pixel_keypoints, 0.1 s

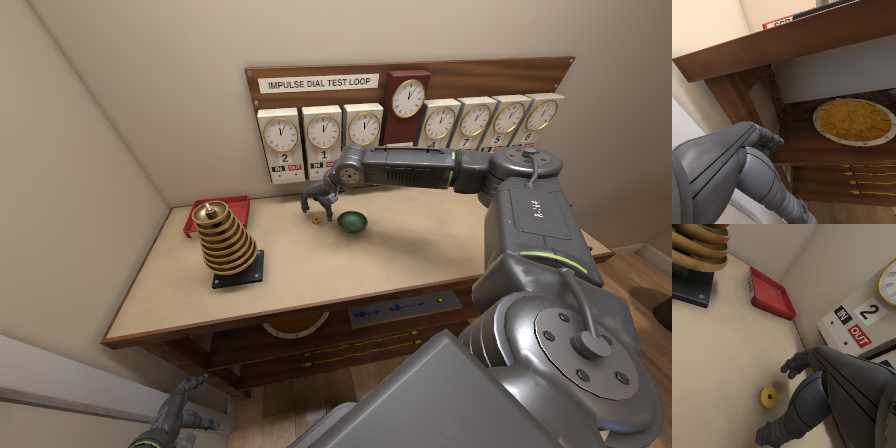R -52 -31 637, 0 71 70, -85 -37 37, 69, tips 12 -1 104, 20 80 106, 5 81 106, -8 34 56, -18 33 50. L -273 379 479, 35 48 81, 60 55 -58, 81, tips 13 10 103, 18 -89 104, 3 -89 105, -11 -90 102, -24 -88 86. Base. Head -33 44. Camera 1311, 0 -72 -70

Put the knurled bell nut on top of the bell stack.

R477437524490495528471482514t500512500i500489500m500489500r500500500l500500499 B500500500
